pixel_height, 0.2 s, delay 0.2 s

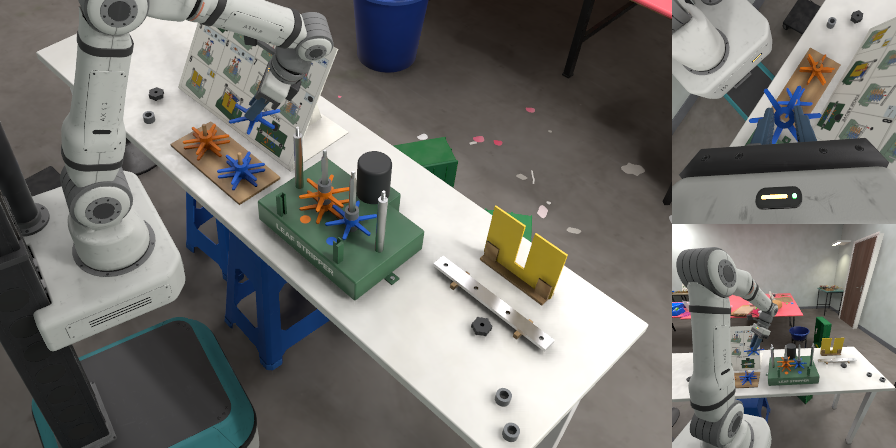R -157 1017 1203, -54 84 9, 17 0 99, 27. Base. Camera 1252, 1 75 66, 100 -1 0

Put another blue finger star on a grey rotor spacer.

R273104273499575500492 B500500500
